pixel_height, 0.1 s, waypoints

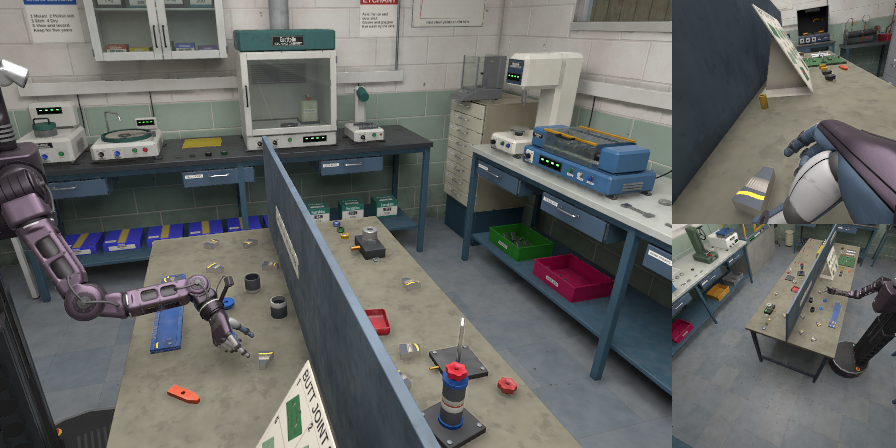R -232 757 968, 73 68 3, 3 0 -100, 46, tips 12 -1 105, 13 79 105, 5 36 62, -8 34 56, -18 33 50. Base. Camera 812, 0 40 92, 100 1 0

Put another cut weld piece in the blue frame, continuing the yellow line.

R250348044500503500501t500500500i499499500m500500499r500500499l500500500 B500500500
